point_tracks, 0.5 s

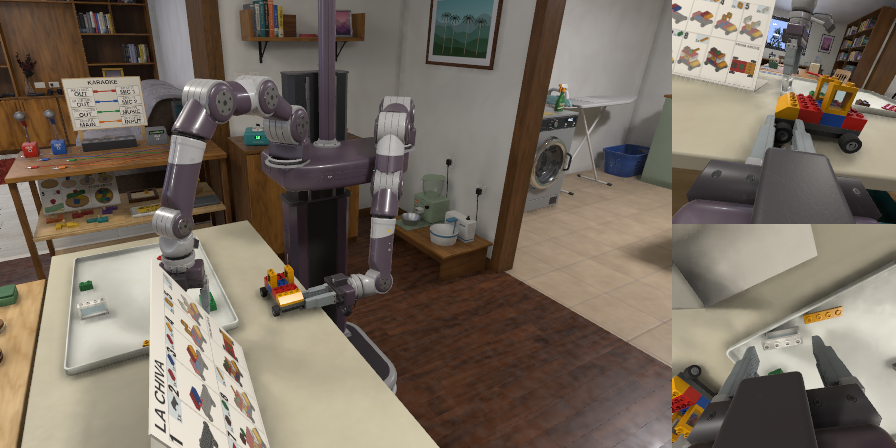R -345 202 990, -1 91 41, -99 6 -16, 77. L -77 199 1121, -89 17 -42, -46 -36 81, 27. Base. Camera 662, 1 -91 -41
0: (179.1, 264.8, 0.940)
1: (207.9, 307.9, 0.997)
2: (164.5, 311.7, 0.982)
10: (345.6, 288.0, 1.172)
11: (302.0, 294.4, 1.140)
12: (309.2, 303.4, 1.102)
base: (0.000, 0.000, 0.000)

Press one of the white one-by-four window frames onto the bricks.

0: (182.4, 277.3, 0.954)
1: (210.7, 319.0, 1.011)
2: (167.9, 323.2, 0.995)
10: (345.5, 288.1, 1.172)
11: (303.9, 297.1, 1.130)
12: (307.0, 301.0, 1.114)
